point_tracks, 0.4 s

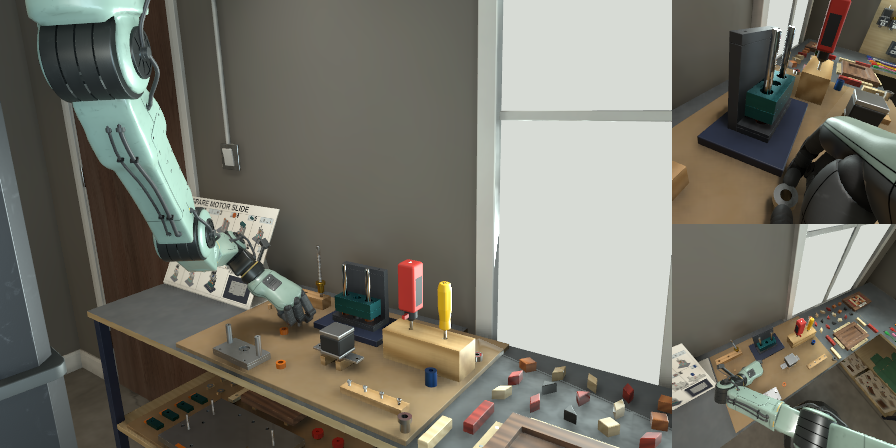R -96 249 1474, 29 81 52, 77 12 -63, 9, tips 22 36 128, 24 75 130, 8 53 78, -13 50 70. Base. Camera 641, -6 -96 -26
0: (282.3, 284.5, 1.412)
1: (294.0, 318.1, 1.483)
2: (302.1, 320.6, 1.465)
3: (0.022, 0.036, 0.128)
4: (0.024, 0.075, 0.130)
5: (0.008, 0.053, 0.078)
6: (-0.013, 0.050, 0.070)
base: (0.000, 0.000, 0.000)

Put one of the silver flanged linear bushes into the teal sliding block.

0: (287.5, 260.3, 1.391)
1: (300.8, 295.9, 1.459)
2: (306.4, 297.7, 1.445)
3: (0.022, 0.041, 0.127)
4: (0.025, 0.070, 0.128)
5: (0.008, 0.054, 0.076)
6: (-0.013, 0.052, 0.067)
